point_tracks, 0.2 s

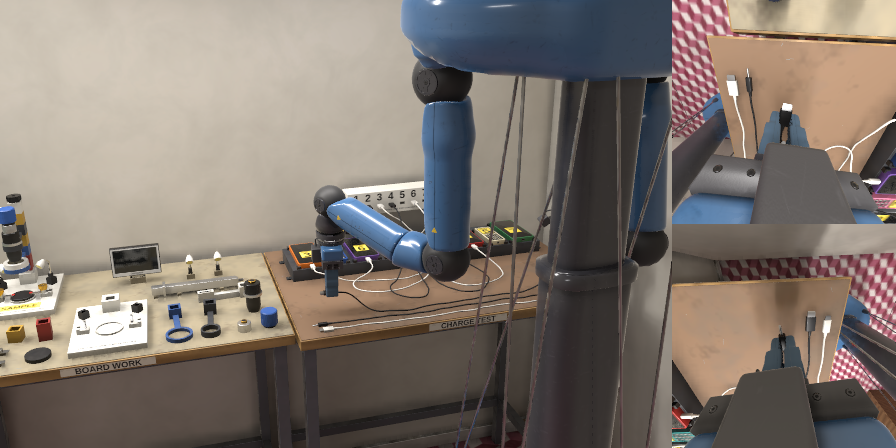R 611 105 1831, 3 94 34, 38 30 -87, 8. L -10 158 1699, 2 94 34, -10 -34 94, 15. Base. Camera 1608, -3 -94 -34
0: (574.5, 220.0, 1.790)
1: (566.9, 261.7, 1.843)
2: (574.1, 265.5, 1.819)
10: (329.8, 242.2, 1.658)
11: (330.1, 285.5, 1.716)
12: (331.4, 291.7, 1.683)
base: (0.000, 0.000, 0.000)

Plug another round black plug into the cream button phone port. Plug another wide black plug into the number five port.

0: (568.2, 212.9, 1.798)
1: (561.3, 255.2, 1.847)
2: (567.3, 257.6, 1.831)
10: (339.5, 230.1, 1.694)
11: (340.8, 274.2, 1.744)
12: (340.4, 277.5, 1.725)
